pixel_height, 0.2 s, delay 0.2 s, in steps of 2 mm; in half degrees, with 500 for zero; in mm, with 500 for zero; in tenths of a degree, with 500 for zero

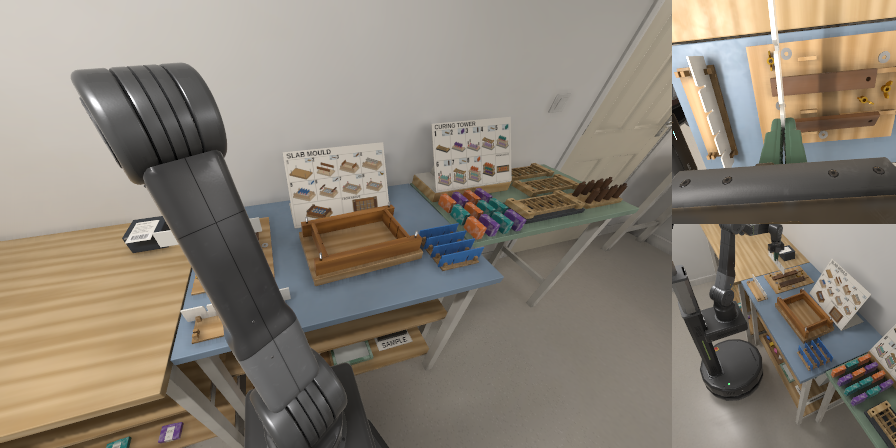R -365 443 545, 0 100 0, -25 0 97, 3. Base. Camera 1490, 0 62 78, 100 0 0

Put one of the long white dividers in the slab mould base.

R206221532500500500498
